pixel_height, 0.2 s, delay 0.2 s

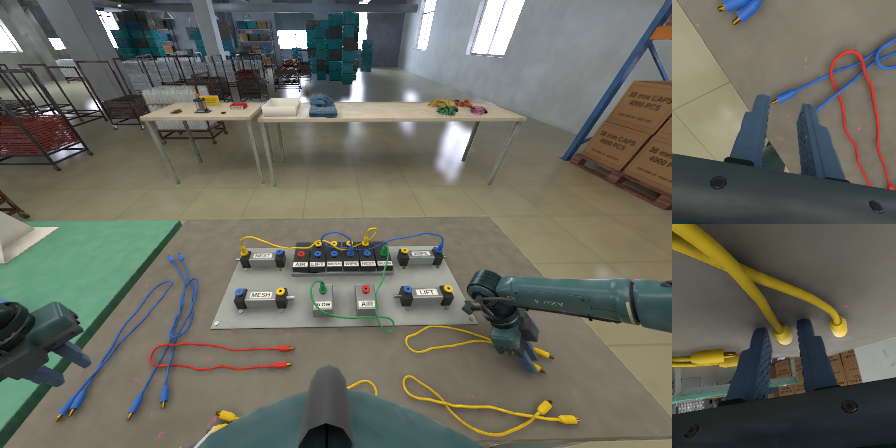R 448 570 203, 55 70 -46, 64 0 77, 22. L -456 434 141, 0 100 0, 62 0 79, 24. Base. Head -2 39. Camera 586, 0 63 78, 100 0 0

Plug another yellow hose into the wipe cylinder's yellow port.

R529360013500500501478 L068368152 B500500500 E500500
